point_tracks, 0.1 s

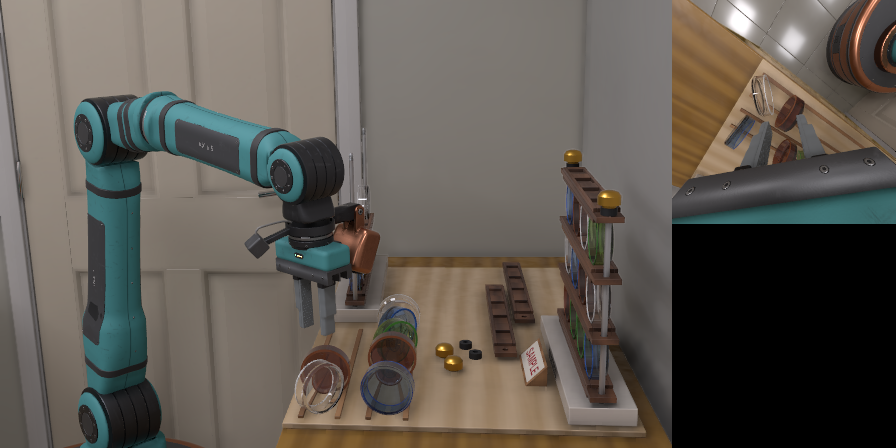R -28 141 1269, 6 96 27, -68 -16 72, 36. Camera 560, -3 -97 -23
0: (310.3, 241.4, 1.237)
1: (328.9, 325.7, 1.249)
2: (303.2, 316.6, 1.288)

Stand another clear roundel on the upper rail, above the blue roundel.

0: (314.3, 258.9, 1.205)
1: (330.7, 346.5, 1.212)
2: (305.4, 336.4, 1.253)
